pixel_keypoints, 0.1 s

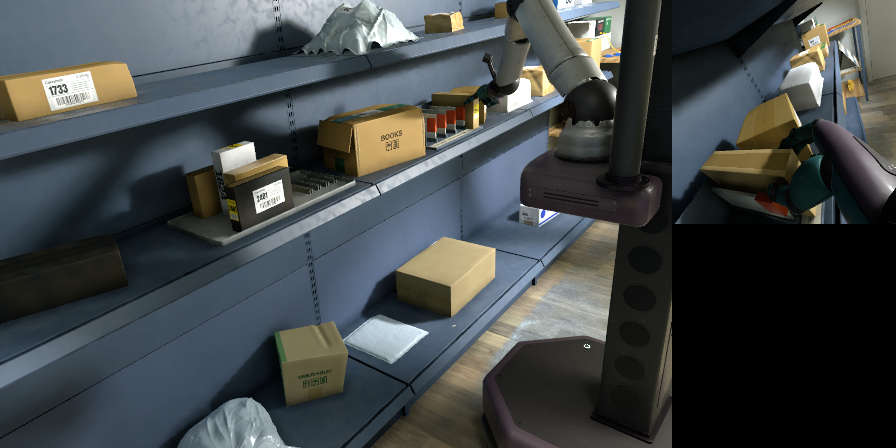R 481 -441 1851, -58 25 77, 68 -36 63, 35, tips 14 20 125, 23 70 126, 6 70 125, -10 43 56, -22 42 51. Base. Camera 1258, -10 -92 -39

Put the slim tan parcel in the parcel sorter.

R661291500628317498638311502t500497500i499504500m500504500r499500501l500500500 B500500500
